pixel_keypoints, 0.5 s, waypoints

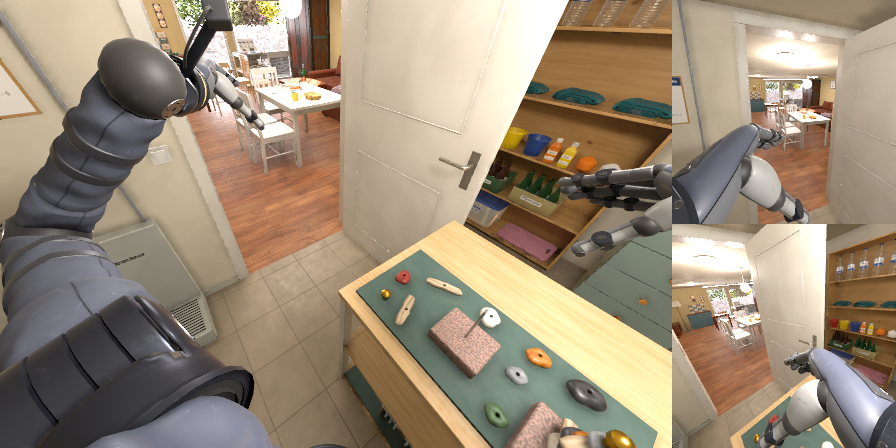R 322 -15 321, -62 23 75, 38 -75 54, 96, tips 15 -12 123, 21 106 124, 4 106 125, -13 107 122, -28 104 102. L -175 -232 460, 37 6 93, 54 79 -27, 96, tips 15 12 123, 21 -106 124, 4 -106 125, -13 -107 122, -28 -104 102. Base. Head 35 41. Camera 700, 0 -75 -66

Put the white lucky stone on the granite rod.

R885432495745534497731438497 L346254494420349496394290496 B541498438
